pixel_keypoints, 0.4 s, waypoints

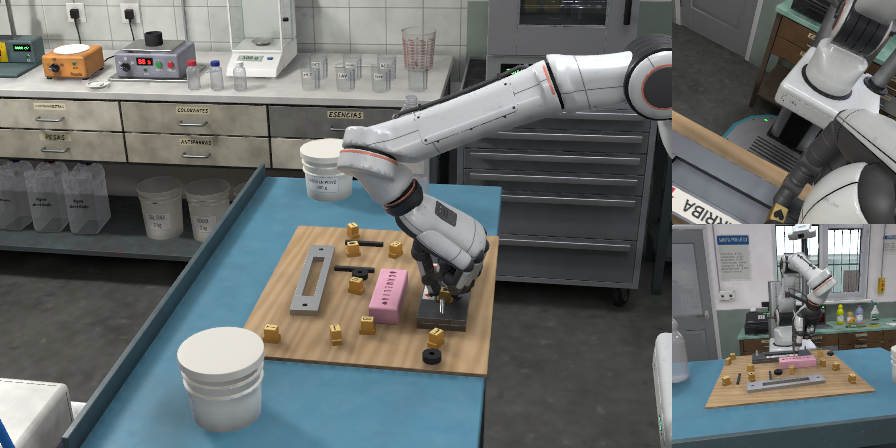R 179 104 1509, -2 78 62, 98 13 -13, 4, tips 22 50 176, 22 86 178, 10 63 89, -14 60 80, -31 60 72. Base. Camera 795, -4 -90 -43

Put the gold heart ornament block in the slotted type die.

R606509501600595500611596500t501509497i501491497m500500500r500500500l501500500 B500500500
